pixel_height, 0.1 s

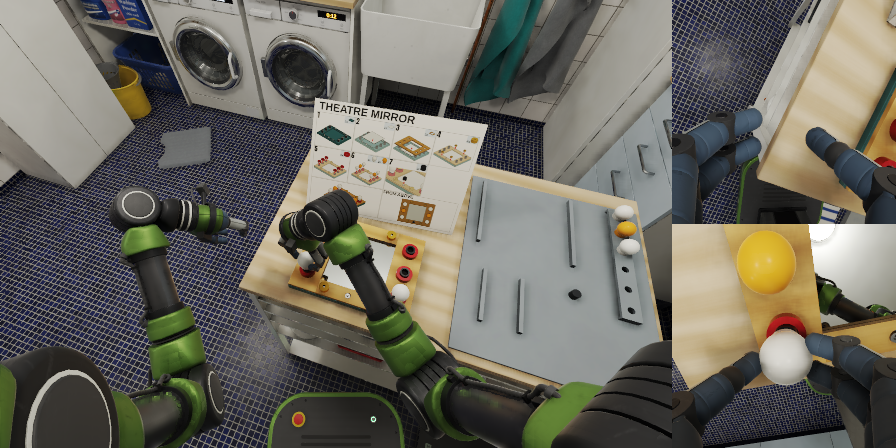R -73 698 351, 0 100 0, 90 0 -43, 29, tips 0 -23 145, 12 23 146, -12 23 146. L -248 681 407, 19 94 28, 98 -21 5, 32, tips 0 25 146, 12 -24 147, -12 -24 146. Base. Head 0 57. Camera 792, 0 84 54, 100 0 0

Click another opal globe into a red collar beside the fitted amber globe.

R304258091500500500485t500511497i500491497m500491497 L231233111500500500499t500500500i500500500m500500500
